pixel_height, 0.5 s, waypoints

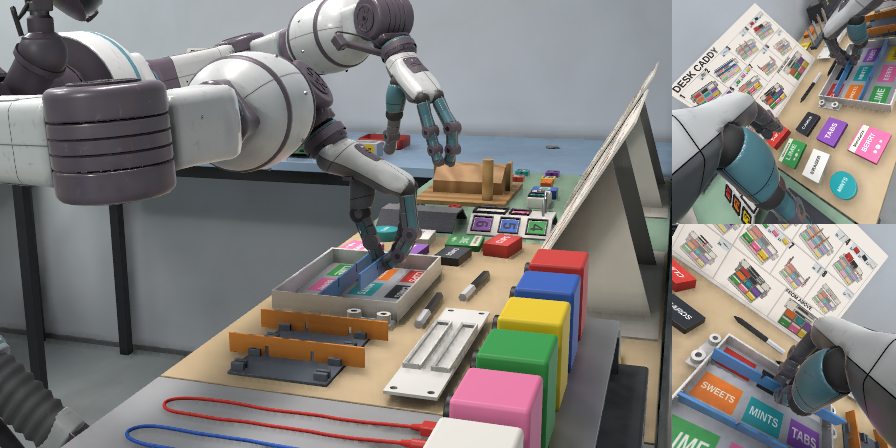R 64 347 1261, 3 100 -6, 94 -5 -35, 0, tips 22 49 153, 31 67 155, 6 68 154. L 133 252 1585, 0 100 1, -57 -1 82, 119, tips 21 14 152, 30 -130 154, 6 -130 154. Base. Camera 406, 0 23 97, 100 2 0

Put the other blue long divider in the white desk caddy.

R384267039504500498500t502513495i499490496m500495498 L414150154 B500500500
